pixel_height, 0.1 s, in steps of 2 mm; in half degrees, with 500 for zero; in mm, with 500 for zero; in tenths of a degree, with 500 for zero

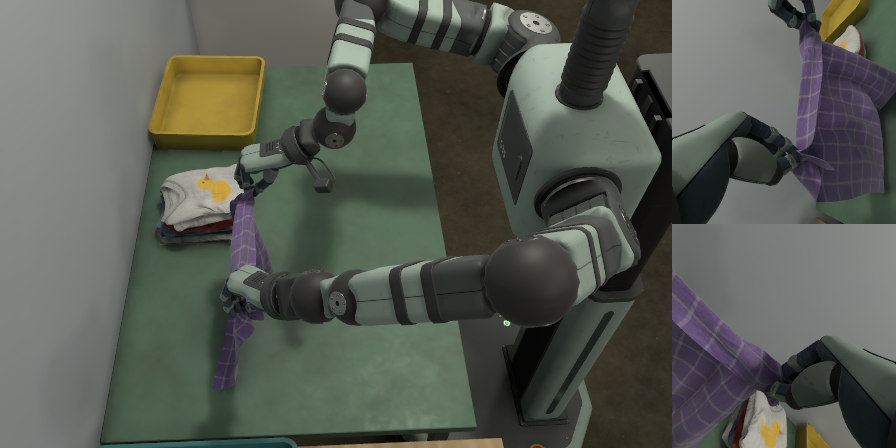R -156 875 765, -33 94 -1, -94 -33 -3, 0, tips 12 31 105, 18 41 105, 4 41 106, -10 38 102. L -146 877 531, -33 94 -1, 69 23 -68, 0, tips 14 -37 103, 18 -47 106, 4 -43 104, -10 -40 102. Base. Camera 1920, -1 79 62, 100 1 0

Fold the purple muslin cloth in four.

R262194515500500497500t505533482i497480489m500490494r500500500 L258311514500500497500t503475485i499520491m500507497r500500500 B500500500
